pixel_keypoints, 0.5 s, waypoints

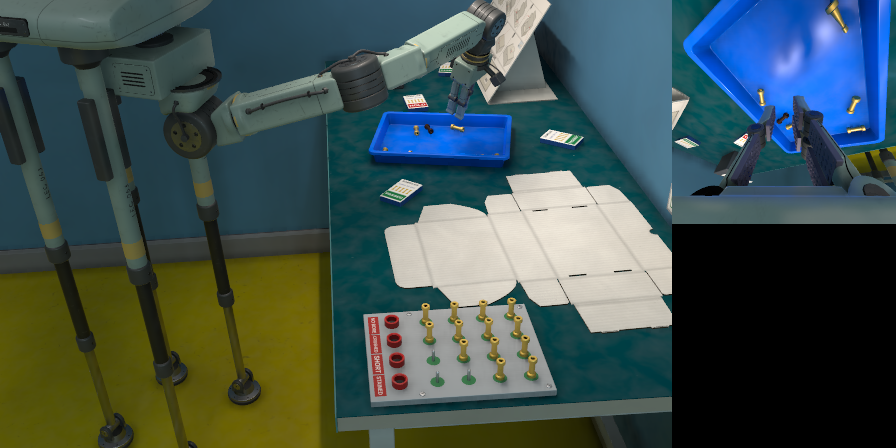R 299 -283 1811, -9 64 76, -65 54 -53, 22. Base. Camera 839, -7 -85 -53

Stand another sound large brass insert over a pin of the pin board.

R639269545629325540619333539
